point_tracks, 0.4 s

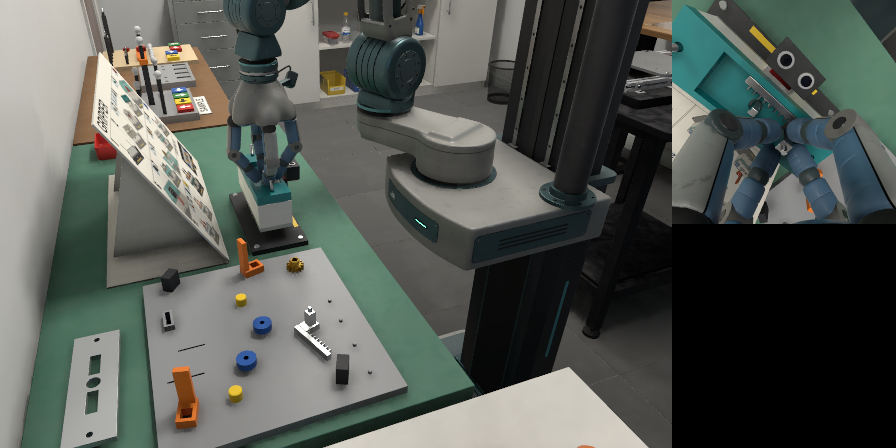R -120 -90 889, 0 85 52, 33 49 -81, 15, tips 0 -17 157, 17 0 157, 0 17 157, -18 0 158. Base. Camera 1359, -1 -85 -53
0: (260.3, 102.1, 0.827)
1: (263.0, 166.2, 0.904)
2: (267.6, 174.6, 0.875)
3: (0.000, -0.017, 0.157)
4: (0.017, 0.000, 0.157)
5: (0.000, 0.017, 0.157)
6: (-0.018, 0.000, 0.158)
base: (0.000, 0.000, 0.000)

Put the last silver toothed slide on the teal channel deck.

0: (259.7, 94.4, 0.821)
1: (262.4, 159.4, 0.898)
2: (267.2, 168.1, 0.868)
3: (0.000, -0.018, 0.157)
4: (0.018, 0.000, 0.157)
5: (0.000, 0.018, 0.157)
6: (-0.019, 0.000, 0.158)
